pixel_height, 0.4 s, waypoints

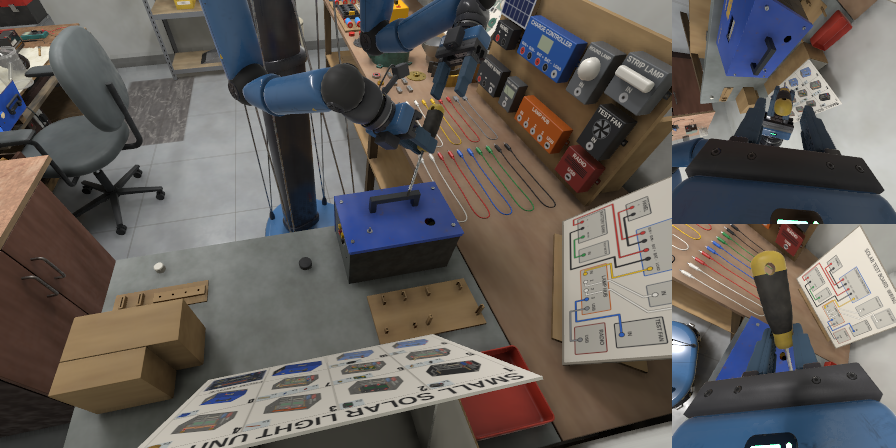R 178 421 567, 76 63 13, 56 -54 -63, 26. L 238 357 674, -32 60 -73, 60 -47 -65, 50. Base. Camera 726, -1 76 64, 100 1 0

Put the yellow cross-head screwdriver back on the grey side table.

R399167278463467513474 L462089351538446524500 B501500500
